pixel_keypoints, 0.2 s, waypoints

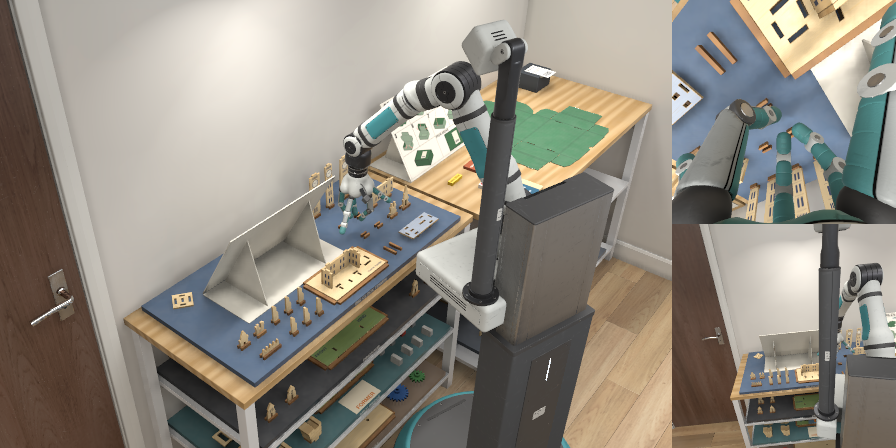R 64 -29 2344, -1 82 57, -76 -37 53, 20, tips 0 -18 146, 113 -37 129, 10 14 147, -11 14 147, -112 -37 130. Base. Camera 1461, -1 -81 -58

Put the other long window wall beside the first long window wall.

R526422517531475516518467518t500500500i501500499m500500500r500500500l500500500
